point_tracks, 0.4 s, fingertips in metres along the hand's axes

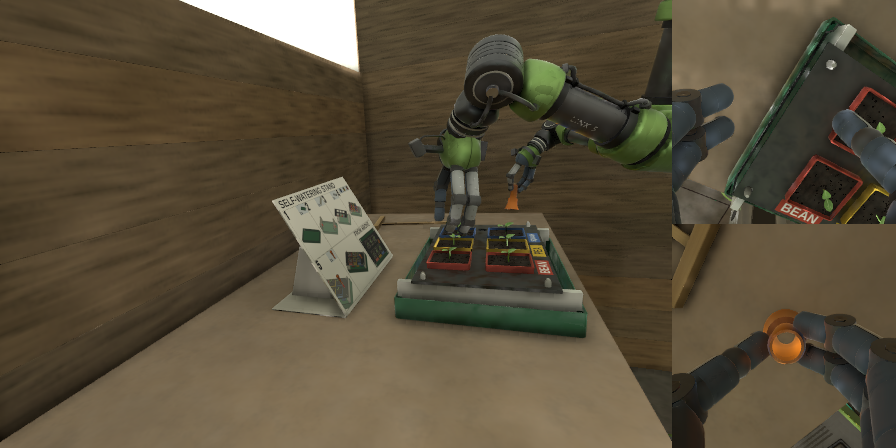R 656 -134 1359, -24 89 38, 91 6 42, 13, tips 0 -16 145, 12 15 146, -12 14 146. L 190 -9 627, -8 96 27, -7 -27 96, 63, tips 0 41 146, 12 -40 146, -12 -40 147. Base. Camera 356, -9 -97 -22
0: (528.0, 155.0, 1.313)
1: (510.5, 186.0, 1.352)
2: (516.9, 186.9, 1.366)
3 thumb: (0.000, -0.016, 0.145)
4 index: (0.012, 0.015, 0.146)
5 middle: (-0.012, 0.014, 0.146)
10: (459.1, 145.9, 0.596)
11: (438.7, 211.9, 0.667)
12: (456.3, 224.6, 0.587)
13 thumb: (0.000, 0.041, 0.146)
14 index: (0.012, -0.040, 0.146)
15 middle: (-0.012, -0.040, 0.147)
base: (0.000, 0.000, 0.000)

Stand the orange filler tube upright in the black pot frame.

0: (518.0, 147.4, 1.290)
1: (501.9, 177.6, 1.287)
2: (505.8, 180.0, 1.294)
3 thumb: (0.000, -0.007, 0.141)
4 index: (0.012, 0.007, 0.144)
5 middle: (-0.012, 0.007, 0.144)
10: (472.0, 132.5, 0.650)
11: (457.0, 185.3, 0.746)
12: (460.8, 203.9, 0.675)
14 index: (0.012, -0.041, 0.146)
